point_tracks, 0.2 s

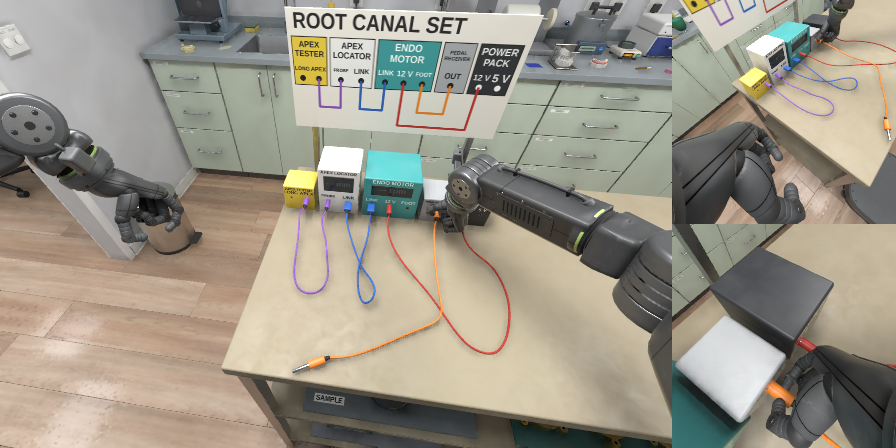R 235 -15 728, -54 23 81, 81 38 44, 4, tips 16 27 90, 16 48 92, 6 38 52, -9 37 46, -19 35 42. L -279 21 471, 12 95 30, -47 32 -82, 18, tips 14 -18 91, 14 -61 91, 5 -36 62, -8 -33 55, -18 -33 50. Base. Head 8 46. Camera 545, 0 -69 -72
0: (478.1, 202.7, 0.631)
1: (428.8, 214.7, 0.723)
2: (435.4, 218.6, 0.733)
3: (0.016, 0.027, 0.090)
4: (0.016, 0.048, 0.092)
5: (0.006, 0.038, 0.052)
6: (-0.009, 0.037, 0.046)
7: (-0.019, 0.035, 0.042)
10: (131.7, 159.3, 0.435)
11: (144.8, 241.2, 0.456)
12: (167.9, 232.5, 0.487)
13: (0.014, -0.018, 0.091)
14: (0.014, -0.061, 0.091)
15: (0.005, -0.036, 0.062)
16: (-0.008, -0.033, 0.055)
17: (-0.018, -0.033, 0.050)
base: (0.000, 0.000, 0.000)
head: (0.138, 0.800)

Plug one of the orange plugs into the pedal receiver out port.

0: (478.2, 203.0, 0.630)
1: (428.4, 214.7, 0.722)
2: (435.8, 219.0, 0.733)
3: (0.016, 0.025, 0.090)
4: (0.016, 0.051, 0.091)
6: (-0.009, 0.036, 0.047)
13: (0.013, -0.018, 0.091)
head: (0.136, 0.800)
